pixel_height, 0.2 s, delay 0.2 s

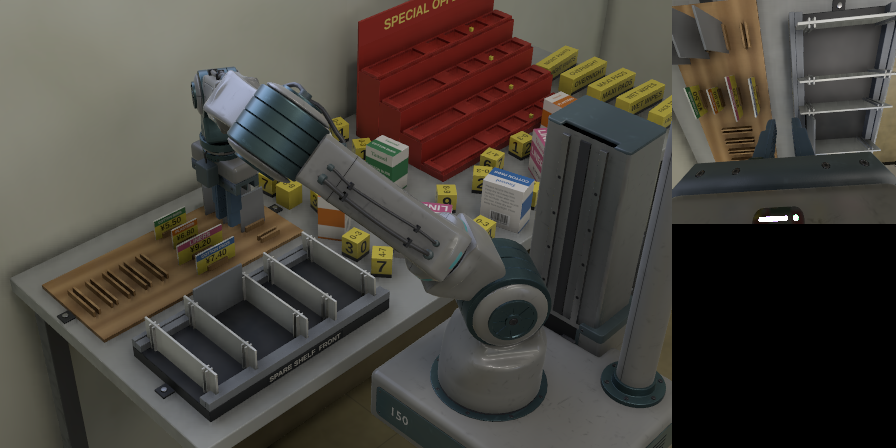R -171 967 1371, 0 100 0, 69 0 -72, 20. Base. Camera 1115, 0 58 81, 100 0 0

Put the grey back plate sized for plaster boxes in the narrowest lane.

R239184143500500500500 B500500500
